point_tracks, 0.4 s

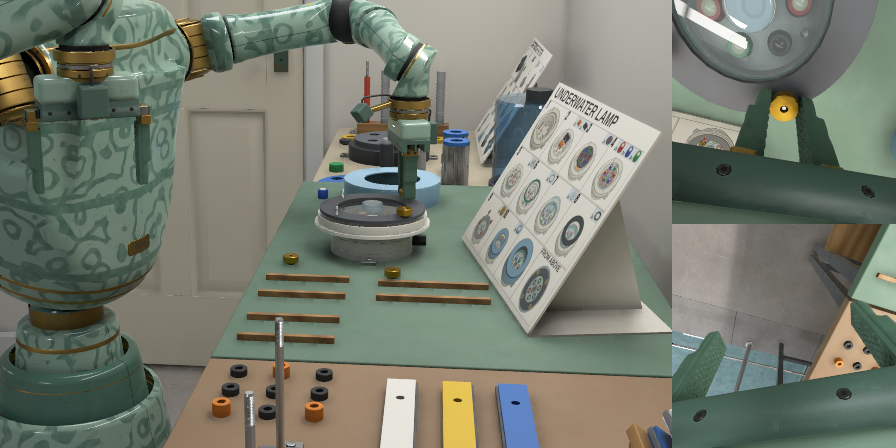R -289 -55 1192, -1 96 28, 91 -10 40, 110. L 117 -57 1668, -1 96 27, -15 -27 95, 23. Base. Camera 1319, 0 -96 -28
0: (84.7, 74.8, 1.158)
1: (33.5, 181.4, 1.166)
2: (144.6, 172.0, 1.218)
10: (407.8, 116.3, 1.635)
11: (403.0, 185.2, 1.688)
12: (408.7, 191.5, 1.647)
base: (0.000, 0.000, 0.000)

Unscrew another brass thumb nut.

0: (84.8, 74.7, 1.158)
1: (33.6, 181.3, 1.166)
2: (144.7, 171.9, 1.218)
10: (407.8, 116.7, 1.635)
11: (392.2, 186.2, 1.683)
12: (419.1, 191.2, 1.652)
